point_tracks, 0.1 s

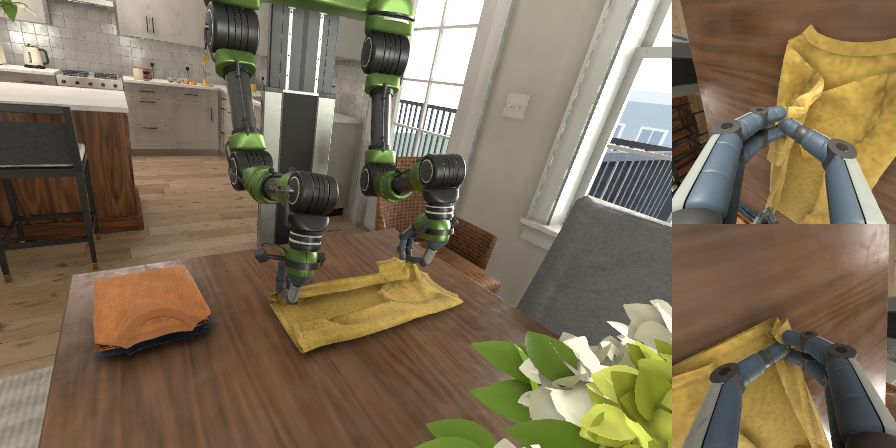R -107 142 721, -34 64 68, -18 -76 63, 0, tips 0 -5 141, 12 7 145, -12 7 145. L 179 83 847, -34 64 69, 41 76 -50, 0, tips 0 4 141, 12 -6 144, -12 -5 144. Base. Camera 465, 12 -91 -39
0: (299.7, 257.3, 0.639)
1: (284.7, 294.2, 0.715)
2: (283.9, 285.8, 0.727)
3: (0.000, -0.005, 0.141)
4: (0.012, 0.007, 0.145)
5: (-0.012, 0.007, 0.145)
10: (433.1, 225.8, 0.765)
11: (409.1, 259.7, 0.842)
12: (404.9, 253.2, 0.852)
13: (0.000, 0.004, 0.141)
14: (0.012, -0.006, 0.144)
15: (-0.012, -0.005, 0.144)
base: (0.000, 0.000, 0.000)

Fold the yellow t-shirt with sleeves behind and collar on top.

0: (302.0, 261.4, 0.634)
1: (285.7, 295.9, 0.713)
2: (285.0, 287.1, 0.725)
3: (0.000, 0.017, 0.128)
4: (0.012, -0.013, 0.134)
5: (-0.012, -0.012, 0.134)
10: (436.9, 234.2, 0.757)
11: (411.2, 265.9, 0.838)
12: (407.1, 259.1, 0.847)
13: (0.000, -0.018, 0.127)
14: (0.012, 0.014, 0.133)
15: (-0.012, 0.013, 0.134)
